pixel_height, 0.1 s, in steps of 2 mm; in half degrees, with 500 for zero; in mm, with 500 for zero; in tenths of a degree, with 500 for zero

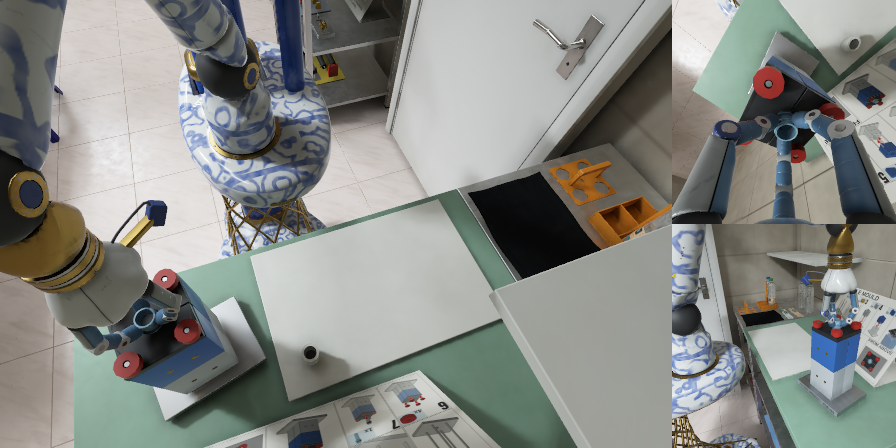R -227 451 121, 1 100 -5, 54 -5 -84, 19, tips 0 -15 146, 17 9 146, -16 9 146. Base. Camera 1535, 2 87 50, 100 -3 0

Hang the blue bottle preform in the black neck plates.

R146316539500500500486t500511495i483492491m517493491 B500500500
